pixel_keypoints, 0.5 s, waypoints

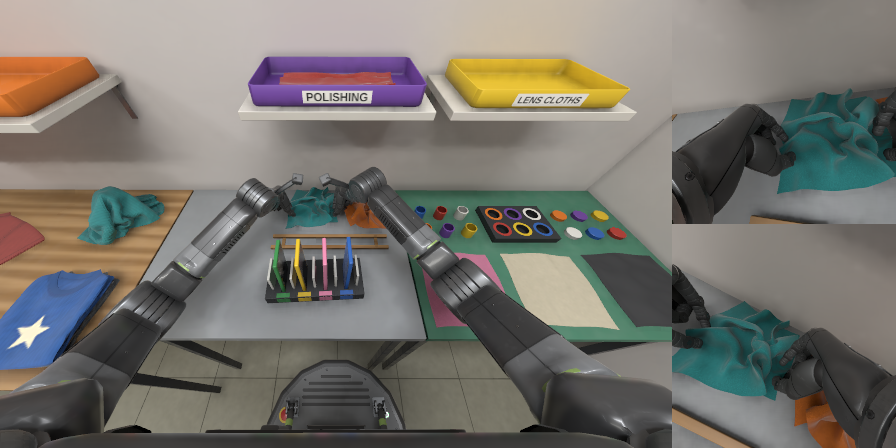R -3 -49 748, -31 65 70, -6 -74 67, 9, tips 15 29 125, 15 64 126, 6 43 74, -10 40 66, -22 39 60. L -148 -46 740, 32 50 81, 38 72 -59, 9, tips 15 -30 124, 15 -64 125, 7 -44 74, -10 -40 66, -21 -40 59. Base. Head 0 47. Camera 566, 0 -63 -78

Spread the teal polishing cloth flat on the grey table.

R511436505498481509498475500t500511498i501490498m500500497r500500497l501500497 L435444500456481504454475496t500495499i501507499m500500500r500500499l500500500 B500500500
